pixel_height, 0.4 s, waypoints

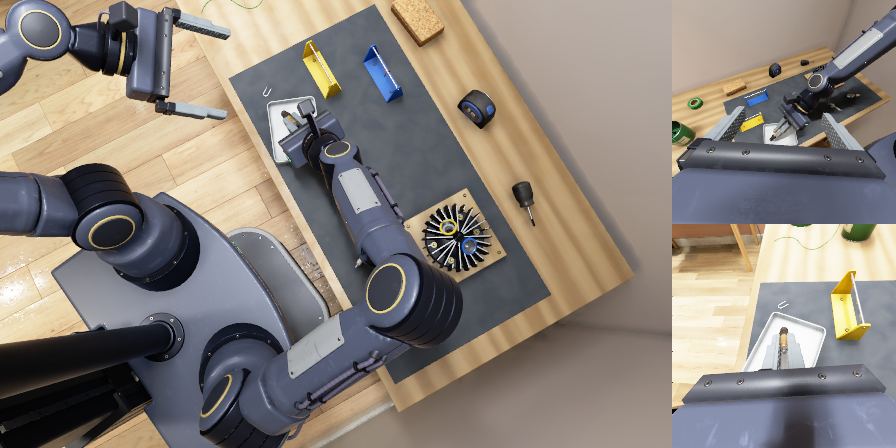R -88 939 352, -44 66 61, 81 1 58, 9. L -171 671 324, 84 54 2, -3 8 -100, 110. Base. Camera 990, 0 99 15, 100 0 0

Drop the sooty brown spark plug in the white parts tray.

R291121046500500500531 L218072319500500500500 B500500500
